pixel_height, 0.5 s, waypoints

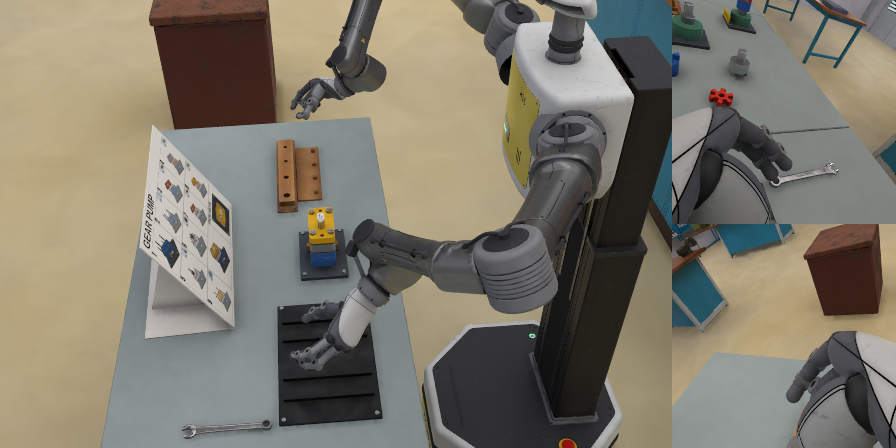R -144 1121 1709, -74 59 -33, -26 21 94, 31, tips 14 18 123, 16 83 124, 7 47 80, -11 43 71. L -97 1122 951, -78 59 23, 13 -21 97, 68, tips 12 -9 134, 26 -93 135, 7 -93 135, -11 -44 71. Base. Camera 1279, -2 66 75, 100 3 0

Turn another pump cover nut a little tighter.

R293111158500500500499t499499500i500500500m500500500r500500500 L302336157500500500501t500500500i500500500m500499500r500500499 B500500500
